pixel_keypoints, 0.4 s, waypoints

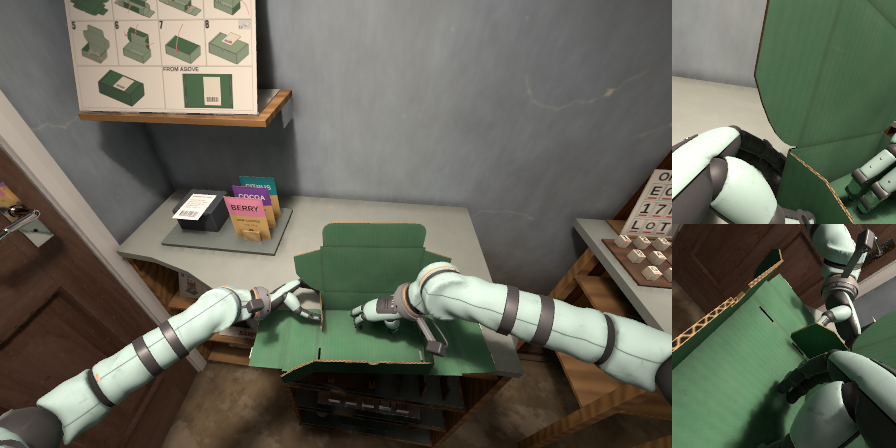R 83 219 585, 4 66 75, -97 -14 17, 53, tips 13 6 104, 18 72 105, 4 71 105. L -35 181 605, 85 51 11, -29 64 -71, 33, tips 12 -16 105, 18 -62 106, 3 -62 105. Base. Head 8 34. Camera 1368, -2 -75 -66

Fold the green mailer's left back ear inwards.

R543619520551661518525652515t507507500i498500501m500500500 L442591480491629516493610492t501485497i500510498m500505499 B500500500
